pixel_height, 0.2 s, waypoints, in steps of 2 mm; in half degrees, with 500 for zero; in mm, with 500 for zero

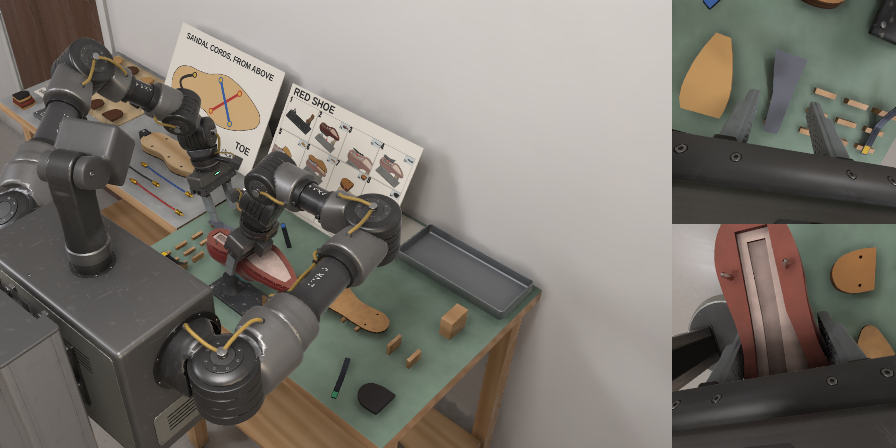R -185 1138 1210, -26 94 22, 64 0 76, 71. L -259 1191 1442, 23 96 -17, -60 0 -80, 52. Camera 2063, 1 65 76, 100 -1 0

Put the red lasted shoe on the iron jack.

R243261460500500500490 L222209436500500500500
